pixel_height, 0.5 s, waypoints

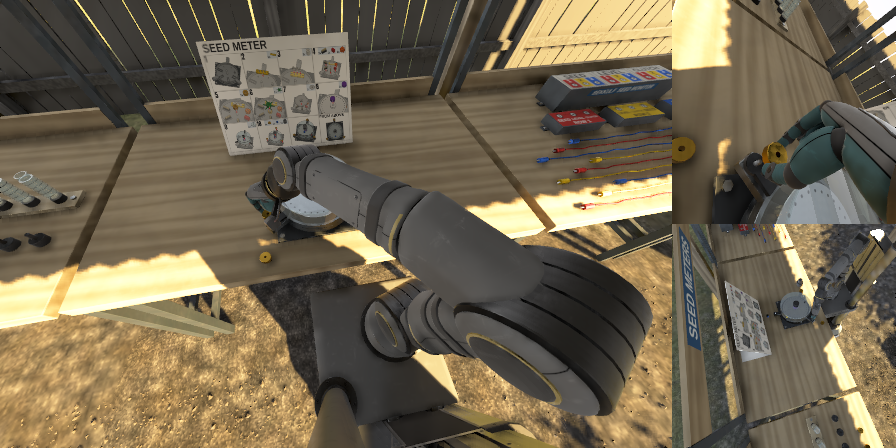R -159 430 297, -2 100 1, -87 -2 49, 12, tips 13 22 104, 13 55 105, 6 38 53. Base. Head -10 58. Camera 519, 0 85 53, 100 0 0

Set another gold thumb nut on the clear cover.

R268216076499500501488t502514496i502486496m500500500 B500500500
